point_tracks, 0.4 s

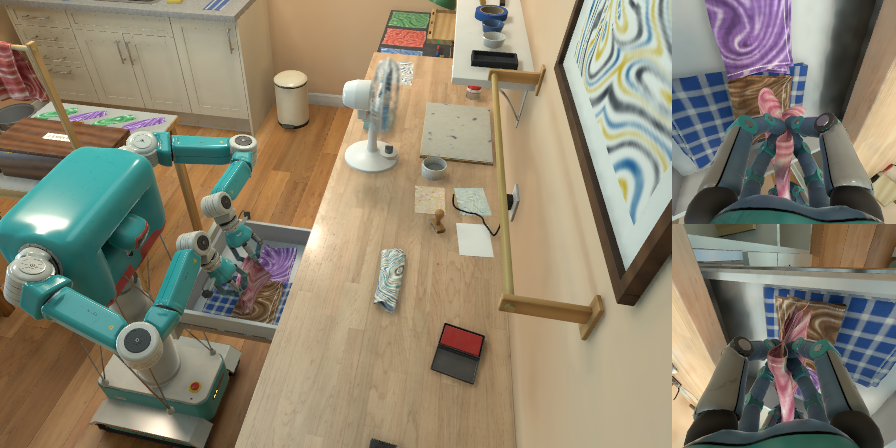R -282 193 1407, 46 65 61, -49 -38 78, 7, tips 0 -12 121, 7 0 119, 0 8 119, -10 0 120. L -257 108 1499, 43 76 48, 79 -58 21, 5, tips 0 11 120, 7 0 118, 0 -7 119, -11 0 121. Base. Camera 2011, -1 -73 -69
0: (214.2, 264.3, 1.334)
1: (240.7, 291.0, 1.396)
2: (237.7, 286.5, 1.417)
3: (0.000, -0.012, 0.121)
4: (0.007, 0.000, 0.119)
5: (0.000, 0.008, 0.119)
6: (-0.010, 0.000, 0.120)
10: (232.7, 228.4, 1.441)
11: (256.3, 255.1, 1.501)
12: (249.8, 259.8, 1.496)
13: (0.000, 0.011, 0.120)
14: (0.007, 0.000, 0.118)
15: (0.000, -0.007, 0.119)
16: (-0.011, 0.000, 0.121)
base: (0.000, 0.000, 0.000)

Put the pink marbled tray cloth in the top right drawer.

0: (215.1, 267.2, 1.342)
1: (241.5, 292.8, 1.406)
2: (239.2, 289.5, 1.422)
3: (0.000, -0.003, 0.117)
4: (-0.004, 0.000, 0.113)
5: (0.000, -0.002, 0.113)
6: (0.003, 0.000, 0.113)
10: (233.9, 231.2, 1.450)
11: (256.9, 258.2, 1.509)
12: (251.7, 262.0, 1.505)
13: (0.000, 0.003, 0.116)
14: (-0.002, 0.000, 0.113)
15: (0.000, 0.002, 0.113)
16: (0.003, 0.000, 0.112)
